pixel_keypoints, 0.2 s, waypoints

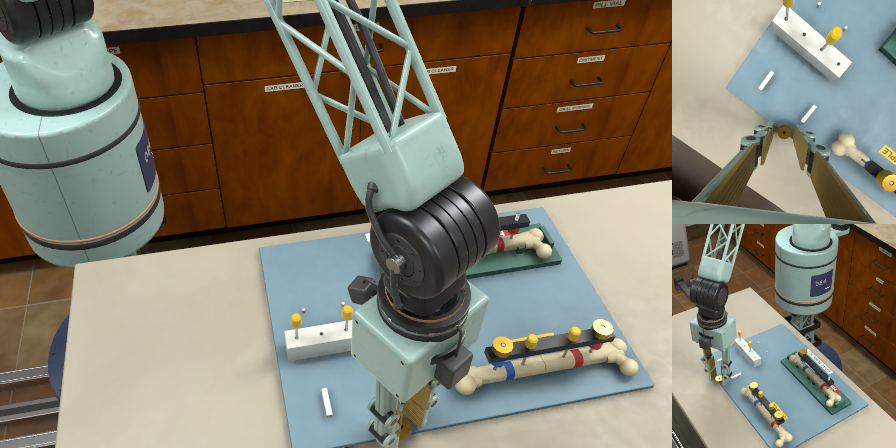R 82 247 797, -1 70 71, 75 -47 47, 39. Base. Camera 775, 1 -70 -71

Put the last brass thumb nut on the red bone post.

R573716502554806508574780495 B501500500
